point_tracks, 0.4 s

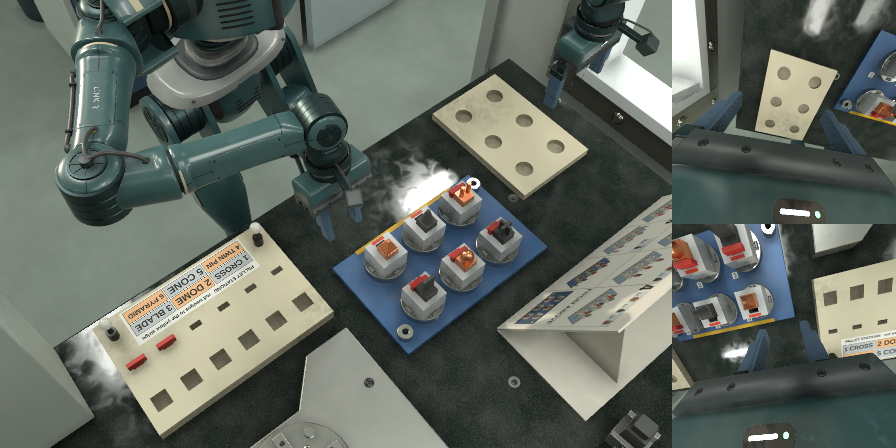R 9 -2 1110, 15 65 74, -79 53 -31, 44. L 405 -241 1205, 2 53 85, -76 56 -33, 110. Base. Camera 1085, -2 -53 -85
0: (329.0, 167.5, 1.021)
1: (356.6, 211.2, 1.120)
2: (324.5, 232.8, 1.101)
10: (593.3, 27.7, 1.103)
11: (548.0, 100.8, 1.183)
12: (597.5, 62.8, 1.226)
base: (0.000, 0.000, 0.000)

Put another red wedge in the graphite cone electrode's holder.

0: (266.3, 198.0, 0.999)
1: (299.3, 239.6, 1.099)
2: (265.4, 261.8, 1.079)
10: (593.3, 27.7, 1.103)
11: (548.0, 100.8, 1.183)
12: (597.6, 62.8, 1.226)
